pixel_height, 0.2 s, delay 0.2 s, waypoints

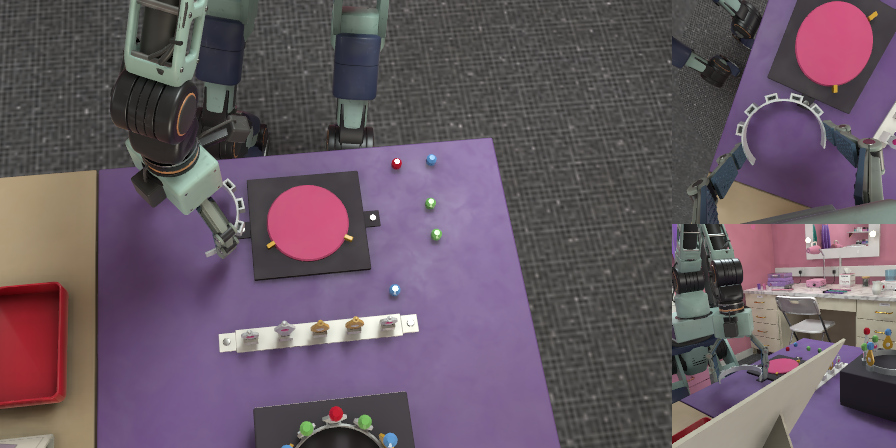R -152 909 379, 0 100 -1, 71 0 -70, 120. Camera 947, 4 93 38, 100 -4 0

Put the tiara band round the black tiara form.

R281213048500418499491
